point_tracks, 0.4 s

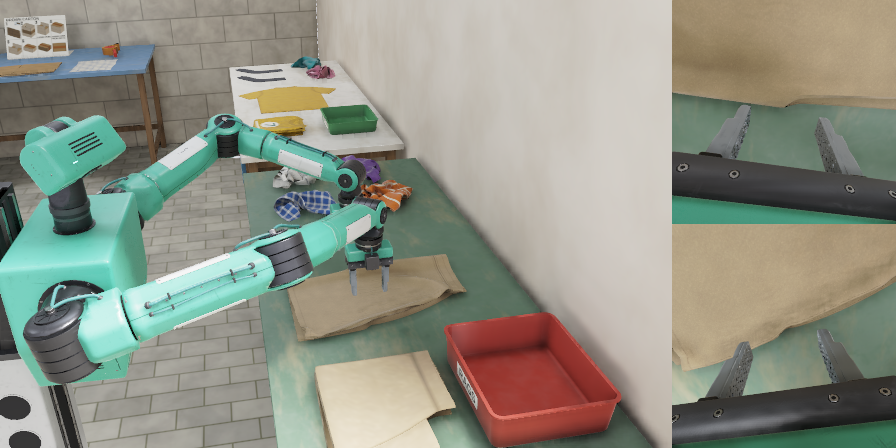R 84 160 1619, 4 89 45, 98 -11 14, 67. L 44 57 1817, 2 89 45, -99 10 -14, 66. Base. Camera 968, -3 -89 -45
0: (367.5, 244.7, 1.566)
1: (351.5, 289.0, 1.613)
2: (385.3, 284.6, 1.625)
10: (349.9, 204.5, 1.763)
11: (335.4, 244.7, 1.811)
12: (365.5, 241.6, 1.823)
base: (0.000, 0.000, 0.000)

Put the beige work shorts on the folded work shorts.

0: (369.2, 258.1, 1.584)
1: (353.2, 301.5, 1.631)
2: (386.6, 297.2, 1.642)
10: (354.0, 218.9, 1.770)
11: (339.4, 258.6, 1.818)
12: (369.4, 255.4, 1.830)
